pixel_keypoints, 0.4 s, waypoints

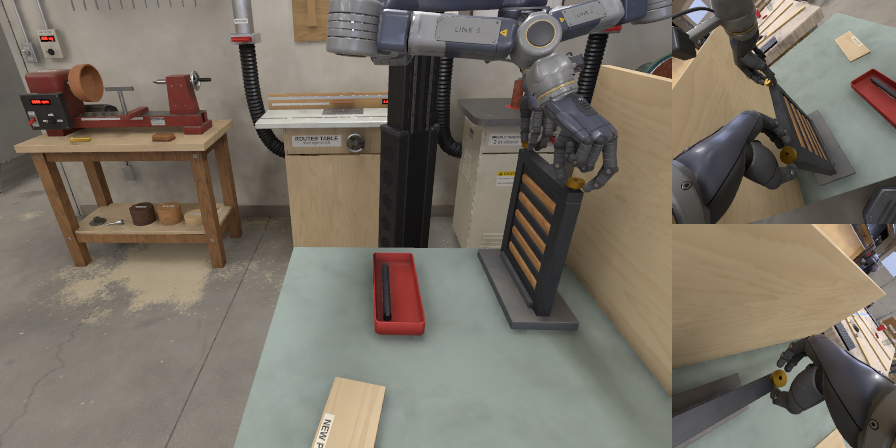R 409 -78 682, 2 88 47, 60 37 -71, 33, tips 15 22 124, 24 70 125, 6 71 126, -10 41 62, -22 40 55. L 424 -181 878, 2 88 47, -2 -47 88, 32, tips 14 -23 124, 23 -70 126, 6 -70 125, -10 -41 60, -22 -40 55. Base. Camera 578, -3 -88 -47

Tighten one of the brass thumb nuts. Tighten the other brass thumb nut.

R757322500722428481753431518t500500500i500500500m500500500r500500503l500500502 L703291500679372497705380502t500500500i500500500m500500500r500500506l501500503 B500500500
